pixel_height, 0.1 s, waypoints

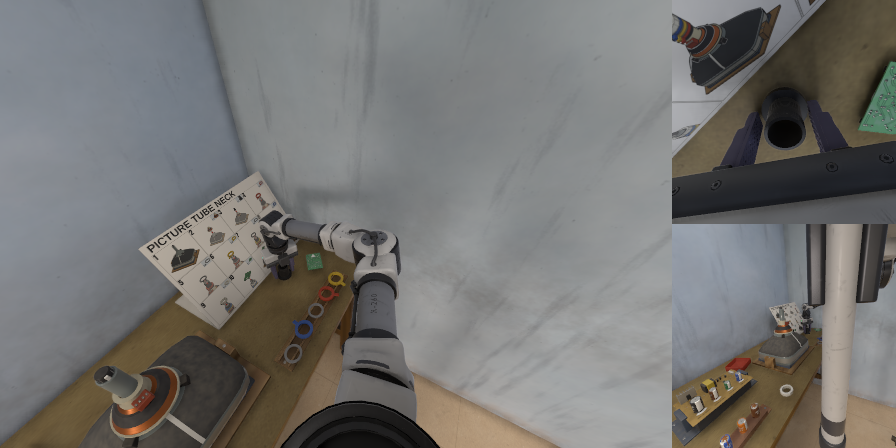R -187 704 551, 0 100 0, 84 0 55, 52. Base. Head 13 41. Camera 727, 0 66 75, 100 0 0

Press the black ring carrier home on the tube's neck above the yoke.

R283270023501498500473 B500500500 E501500
